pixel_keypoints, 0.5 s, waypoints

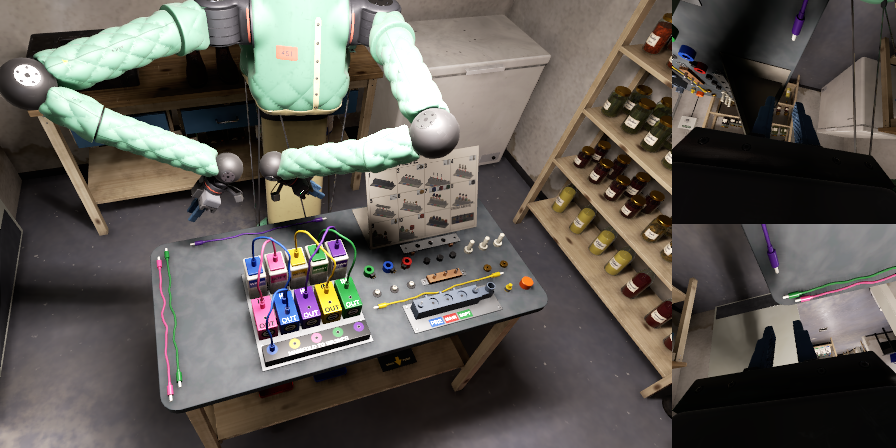R -444 -32 1372, -63 62 46, 30 74 -60, 26. L -58 -108 1476, 61 31 73, -33 -74 59, 26. Base. Camera 1210, 8 -65 -76

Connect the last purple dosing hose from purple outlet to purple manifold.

R383490578364516574365531575 L458474574479483569483497570 B500500500
